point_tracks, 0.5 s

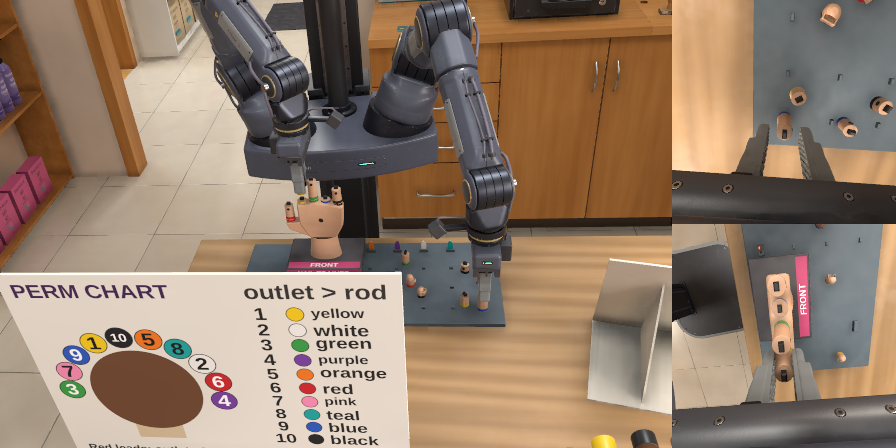R -71 -80 1385, 9 81 58, -11 59 -80, 15. L 275 120 1298, 9 81 58, 12 -59 80, 29. Camera 1737, -9 -81 -58
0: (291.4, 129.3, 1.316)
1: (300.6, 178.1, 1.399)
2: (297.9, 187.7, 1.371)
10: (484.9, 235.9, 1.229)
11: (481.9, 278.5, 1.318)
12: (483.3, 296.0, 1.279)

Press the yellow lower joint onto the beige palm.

0: (292.2, 137.7, 1.327)
1: (300.8, 187.6, 1.404)
2: (299.3, 193.2, 1.388)
10: (484.2, 249.0, 1.247)
11: (481.3, 290.2, 1.336)
12: (482.6, 307.9, 1.297)
